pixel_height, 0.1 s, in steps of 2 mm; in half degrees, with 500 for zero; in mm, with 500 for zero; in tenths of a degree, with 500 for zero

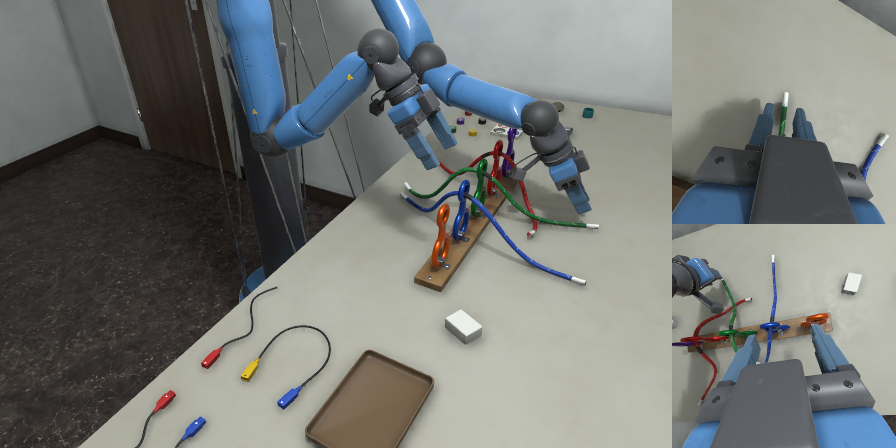R 172 452 891, 50 83 -25, -54 7 -84, 75. L 505 630 956, 51 85 -15, -28 -1 -96, 30. Base. Camera 1442, -4 56 83, 100 6 0

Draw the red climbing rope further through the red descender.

R439151495 L564188417501506515504 B500500500
